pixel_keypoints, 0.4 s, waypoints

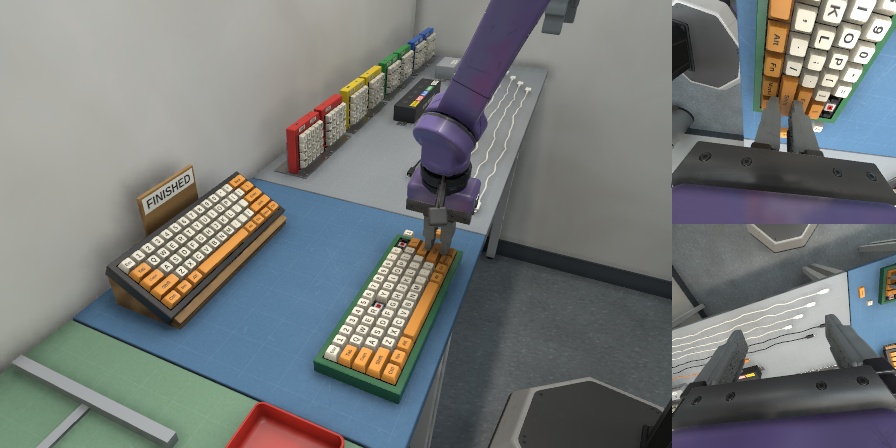R 377 -343 819, 0 83 56, -54 47 -70, 94. L 162 28 771, 7 73 68, -90 -25 36, 14. Camera 1320, 0 -83 -56

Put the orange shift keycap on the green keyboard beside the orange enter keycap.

R741106500728187500713205500 L606438501585520504616531497
